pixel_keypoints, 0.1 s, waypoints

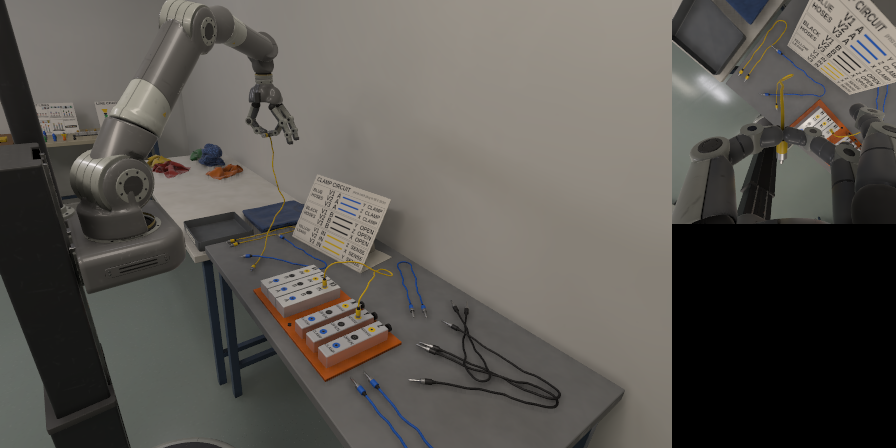R -242 -316 1354, -1 90 45, 97 12 -22, 0, tips 0 -13 158, 30 94 176, 0 8 161, -30 94 176. Base. Camera 1619, 3 -91 -41

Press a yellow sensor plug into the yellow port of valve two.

R427261460426316467434318463t500515490i500500500m500474482r500500500 B500500500
